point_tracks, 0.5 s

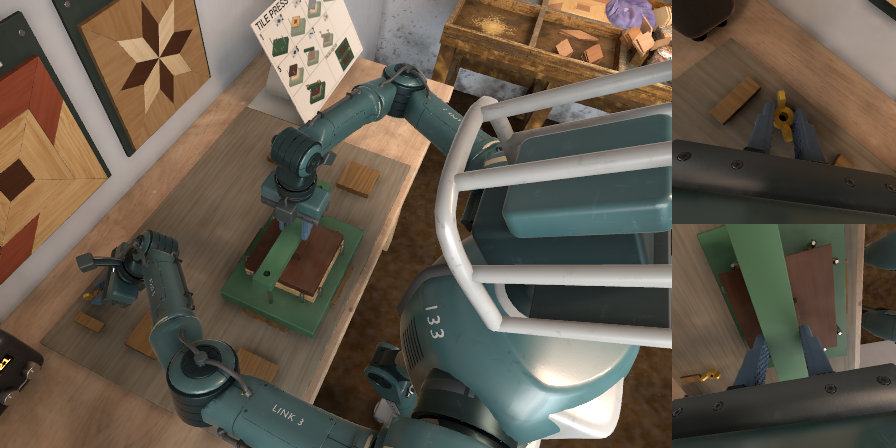R -78 8 827, -9 56 83, 91 38 -16, 36. L -472 138 867, -75 44 50, -10 -82 56, 21. Base. Camera 848, 6 -57 -82
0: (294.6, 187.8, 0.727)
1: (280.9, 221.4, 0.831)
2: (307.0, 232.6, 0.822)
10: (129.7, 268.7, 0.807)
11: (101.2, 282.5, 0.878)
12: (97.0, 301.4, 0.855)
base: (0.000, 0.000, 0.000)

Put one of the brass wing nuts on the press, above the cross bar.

0: (295.4, 194.9, 0.742)
1: (284.0, 228.0, 0.845)
2: (305.2, 237.2, 0.838)
10: (129.8, 268.6, 0.806)
11: (100.3, 286.8, 0.872)
12: (98.1, 296.6, 0.860)
